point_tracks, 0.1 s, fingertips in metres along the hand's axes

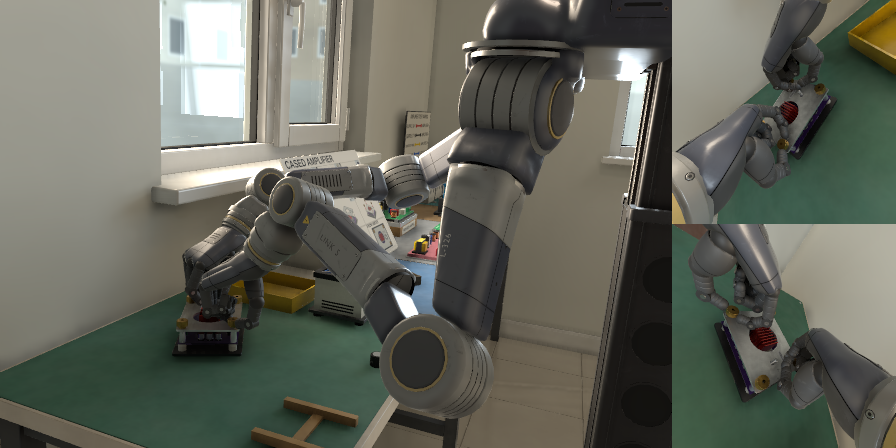R -219 142 960, -12 98 12, -69 0 -73, 0, tips 16 42 103, 20 51 105, 7 45 63, -10 43 56, -22 42 51. L -158 160 860, -5 98 21, 94 12 -33, 5, tips 11 -32 106, 26 -60 108, 7 -44 71, -10 -41 63, -21 -40 57. Base. Camera 386, 5 -98 -21
0: (213.4, 237.0, 0.946)
1: (211.5, 305.4, 0.968)
2: (201.5, 306.7, 0.953)
3 thumb: (0.016, 0.042, 0.103)
4 index: (0.020, 0.051, 0.105)
5 middle: (0.007, 0.045, 0.063)
6 ring: (-0.010, 0.043, 0.056)
7 little: (-0.022, 0.042, 0.051)
10: (232.6, 251.8, 0.835)
11: (238.8, 329.1, 0.856)
12: (224.5, 326.1, 0.864)
13 thumb: (0.011, -0.032, 0.106)
14 index: (0.026, -0.060, 0.108)
15 middle: (0.007, -0.044, 0.071)
16 ring: (-0.010, -0.041, 0.063)
17 little: (-0.021, -0.040, 0.057)
base: (0.000, 0.000, 0.000)

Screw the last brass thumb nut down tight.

0: (213.8, 245.6, 0.950)
1: (213.2, 313.1, 0.975)
2: (203.3, 314.8, 0.960)
3 thumb: (0.018, 0.046, 0.103)
4 index: (0.020, 0.045, 0.104)
7 little: (-0.021, 0.042, 0.052)
10: (231.5, 252.3, 0.835)
11: (238.6, 329.8, 0.856)
12: (222.9, 326.6, 0.865)
13 thumb: (0.019, -0.031, 0.106)
14 index: (0.018, -0.062, 0.108)
15 middle: (0.007, -0.044, 0.070)
16 ring: (-0.010, -0.041, 0.062)
